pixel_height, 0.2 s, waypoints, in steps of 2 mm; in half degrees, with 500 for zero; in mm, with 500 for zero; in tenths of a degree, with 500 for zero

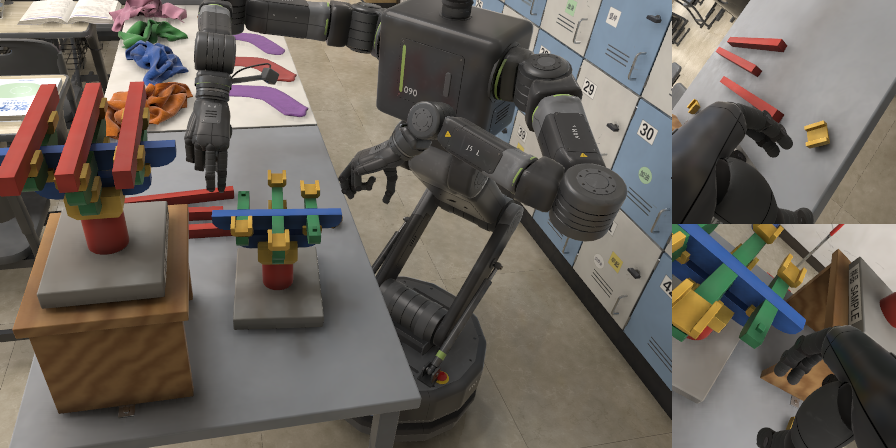R -189 578 910, -7 100 0, 8 0 -100, 50, tips 14 14 125, 24 79 125, 6 79 125, -10 40 66, -21 40 59. L 105 659 993, 0 100 0, 96 0 -27, 58, tips 15 -10 124, 24 -83 126, 6 -83 125, -10 -40 66, -21 -39 59. Base. Camera 1571, 3 60 80, 100 -5 0

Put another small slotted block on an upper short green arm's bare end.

R187188487499504504500t500499500i500500500m500500500r500500499l500499501 L368193456500500500501t500500500i500500500m500499500r500500500l500500500 B500500500
